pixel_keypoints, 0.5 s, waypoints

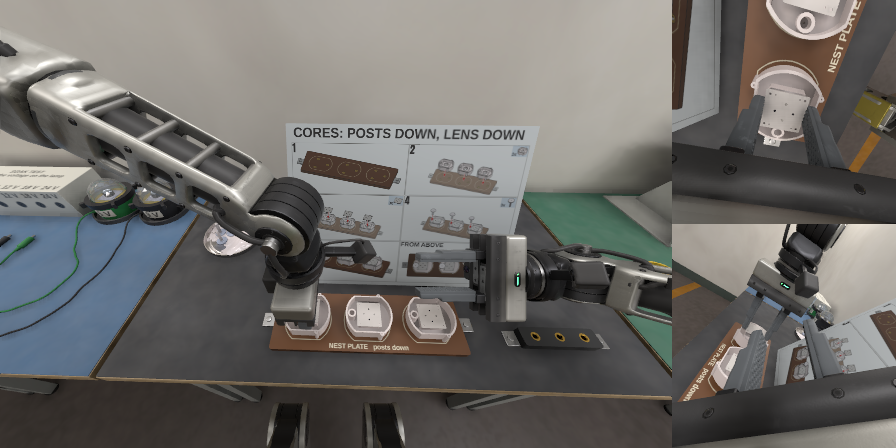R 124 70 308, -100 0 -1, 0 -100 -1, 38. L -48 138 369, 0 70 72, -4 72 -70, 39. Base. Head 0 46. Camera 1217, 0 -70 -72

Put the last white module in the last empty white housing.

R675574500 L462565505468657494473596513
